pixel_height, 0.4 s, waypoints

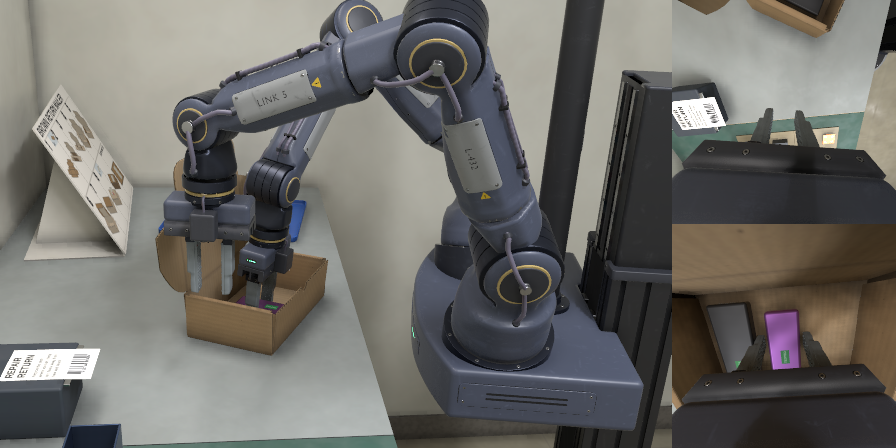R -108 612 1197, -10 99 4, 33 0 94, 53. L -150 452 943, 0 100 0, 100 0 -8, 31. Base. Camera 632, 1 36 93, 100 -4 0

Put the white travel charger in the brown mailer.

R258287051500500500500 L210282179500499500499 B500500500
